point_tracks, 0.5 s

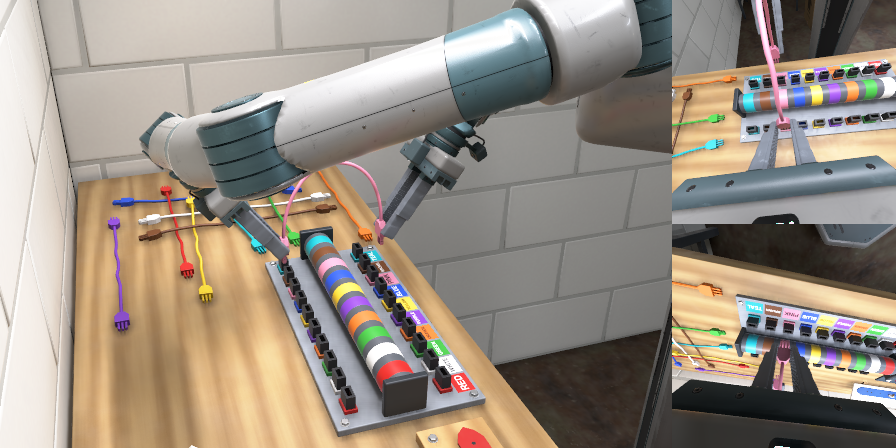R 88 5 1269, -54 82 22, 33 44 -84, 23. L -99 37 1210, 57 62 54, 33 43 -84, 23. Base. Camera 710, -1 -89 -46
0: (423.6, 168.9, 1.243)
1: (380.5, 220.3, 1.287)
2: (390.0, 231.1, 1.251)
10: (229.7, 199.6, 1.145)
11: (279.6, 250.8, 1.192)
12: (272.9, 239.1, 1.228)
base: (0.000, 0.000, 0.000)

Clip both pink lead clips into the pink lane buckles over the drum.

0: (418.9, 191.9, 1.248)
1: (377.3, 244.0, 1.284)
2: (381.2, 249.4, 1.267)
10: (240.2, 219.8, 1.169)
11: (288.9, 265.1, 1.223)
12: (286.0, 259.3, 1.241)
base: (0.000, 0.000, -0.001)
